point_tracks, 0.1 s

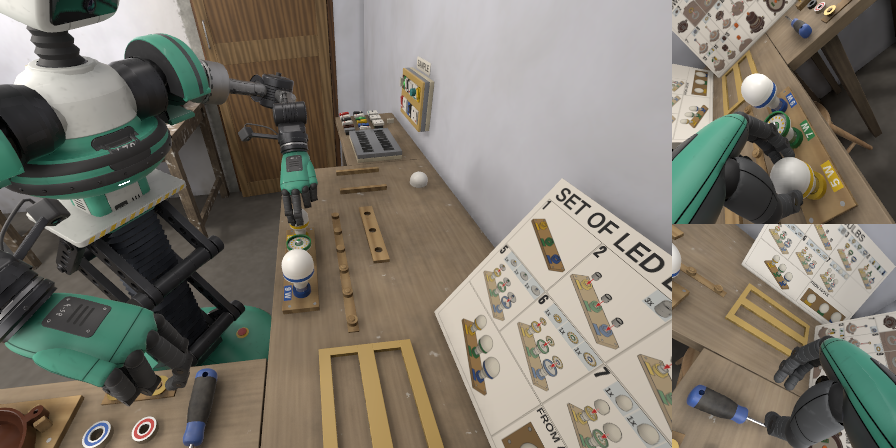R -207 169 370, 7 81 58, 100 -5 -5, 32, tips 15 23 124, 24 71 125, 6 70 125, -10 40 66, -22 39 59. L -89 -21 745, 9 81 58, -9 -58 81, 33, tips 14 -22 124, 24 -68 125, 6 -70 124, -10 -43 56, -22 -41 51. Base. Camera 1297, -6 -81 -58
0: (100.5, 301.7, 0.300)
1: (130.0, 373.4, 0.371)
2: (174.6, 372.2, 0.368)
3: (0.015, 0.023, 0.124)
4: (0.024, 0.071, 0.125)
5: (0.006, 0.070, 0.125)
6: (-0.010, 0.040, 0.066)
7: (-0.022, 0.039, 0.059)
10: (286.7, 165.7, 0.675)
11: (295.8, 207.5, 0.766)
12: (295.7, 220.2, 0.723)
13: (0.014, -0.022, 0.124)
14: (0.024, -0.068, 0.125)
15: (0.006, -0.070, 0.124)
16: (-0.010, -0.043, 0.056)
17: (-0.022, -0.041, 0.051)
base: (0.000, 0.000, 0.000)

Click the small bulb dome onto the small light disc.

0: (102.8, 302.4, 0.300)
1: (131.6, 374.0, 0.371)
2: (176.3, 372.9, 0.368)
5: (0.006, 0.070, 0.126)
7: (-0.021, 0.039, 0.059)
10: (288.0, 167.2, 0.676)
11: (296.6, 210.2, 0.762)
12: (296.5, 219.5, 0.731)
13: (0.017, -0.044, 0.119)
14: (0.023, -0.058, 0.123)
15: (0.005, -0.059, 0.121)
17: (-0.021, -0.041, 0.051)
